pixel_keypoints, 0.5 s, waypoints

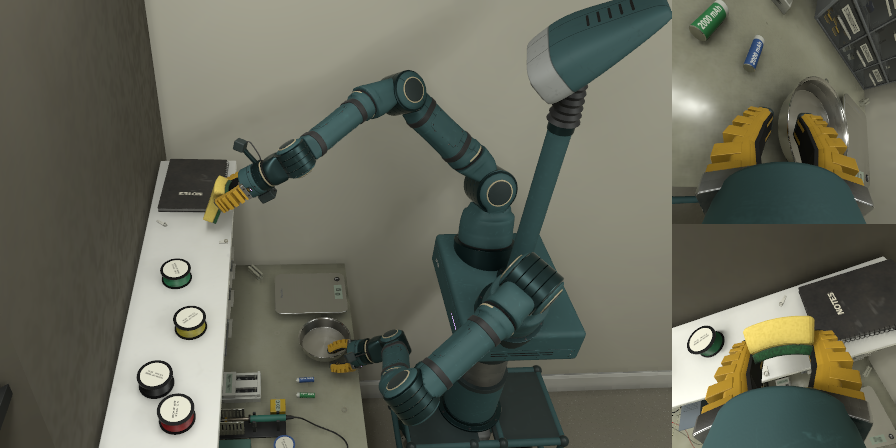R -252 -65 1508, -85 39 37, 7 -59 80, 49. L -4 372 1848, -82 27 51, -15 -95 26, 26. Camera 1508, 5 -76 -64

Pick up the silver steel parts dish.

R431423500386468502392444498 L533688500497694499498704503
